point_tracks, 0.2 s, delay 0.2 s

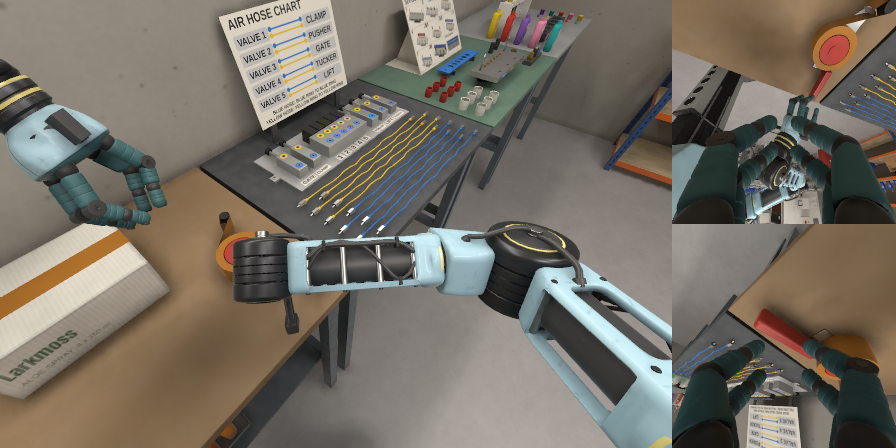R -76 88 565, 3 16 99, -98 22 0, 39, tips 18 -27 131, 19 28 131, -19 28 131, -19 -28 131. L -250 -19 386, 48 67 57, 26 -73 64, 13, tips 18 15 131, 19 -15 131, -19 -15 131, -19 15 131. Base. Head 0 49. Camera 588, 0 -66 -75
0: (280.4, 269.6, 0.446)
1: (309.4, 266.5, 0.565)
2: (278.6, 273.5, 0.565)
3: (0.018, -0.027, 0.131)
4: (0.019, 0.028, 0.131)
5: (-0.019, 0.028, 0.131)
6: (-0.019, -0.028, 0.131)
10: (41.8, 128.5, 0.318)
11: (147.4, 199.4, 0.396)
12: (129.8, 217.5, 0.375)
13: (0.018, 0.015, 0.131)
14: (0.019, -0.015, 0.131)
15: (-0.019, -0.015, 0.131)
16: (-0.019, 0.015, 0.131)
base: (0.000, 0.000, 0.000)
head: (0.001, 0.850)

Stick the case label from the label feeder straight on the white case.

0: (280.3, 297.2, 0.436)
1: (309.0, 270.2, 0.554)
2: (290.3, 296.3, 0.557)
3: (0.019, -0.028, 0.131)
5: (-0.019, 0.027, 0.131)
6: (-0.019, -0.027, 0.131)
10: (42.0, 128.5, 0.318)
11: (147.4, 199.5, 0.396)
12: (129.9, 217.4, 0.375)
13: (0.018, 0.014, 0.131)
head: (-0.001, 0.850)
